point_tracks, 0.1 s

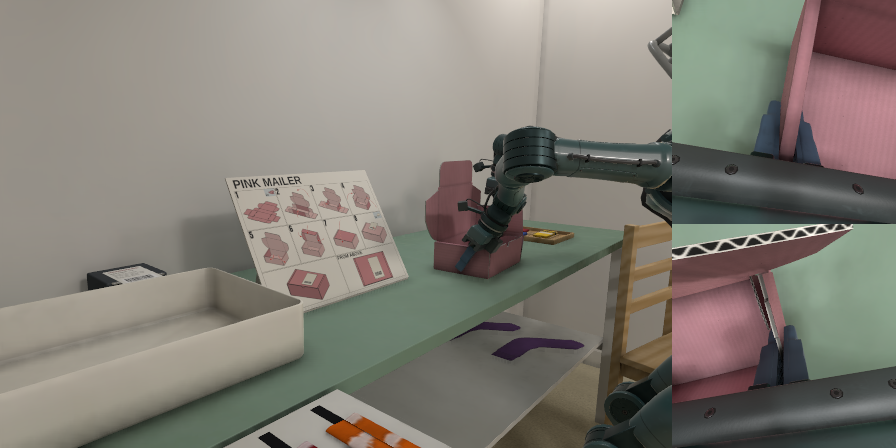R 472 -23 1389, -5 95 32, 65 -22 73, 2. L 326 106 1211, -41 79 46, 65 -10 75, 9. Base. Camera 331, 0 -99 -17
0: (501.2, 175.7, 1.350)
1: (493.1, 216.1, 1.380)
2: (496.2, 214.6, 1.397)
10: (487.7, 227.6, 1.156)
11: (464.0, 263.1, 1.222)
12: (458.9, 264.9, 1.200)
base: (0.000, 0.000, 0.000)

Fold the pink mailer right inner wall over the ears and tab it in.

0: (497.4, 176.7, 1.330)
1: (490.7, 217.1, 1.368)
2: (494.0, 214.7, 1.385)
10: (487.8, 230.4, 1.158)
11: (463.0, 266.2, 1.219)
12: (458.7, 267.4, 1.200)
